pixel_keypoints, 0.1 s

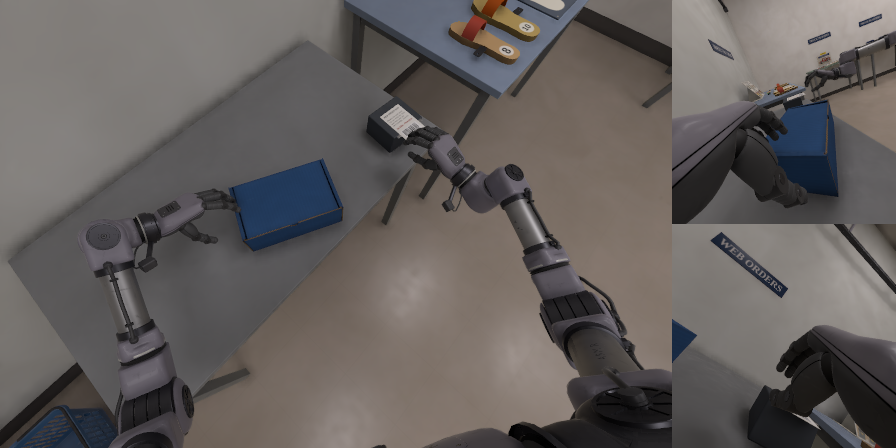R 200 -203 773, -61 -37 70, -34 -68 -65, 26, tips 15 26 124, 22 67 125, 5 67 126, -13 68 122, -32 68 110. L -267 -2 684, 49 23 84, -56 82 10, 79, tips 15 0 124, 25 -94 125, 5 -94 125, -15 -95 122, -38 -92 108. Base. Camera 758, 0 -36 -93

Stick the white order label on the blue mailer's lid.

R621401533587394536584370531t500500500i500500500m500500500r499501500l500500500 L334481509366524517394477511t500500500i500500500m500500500r500500500l500498500 B500500500
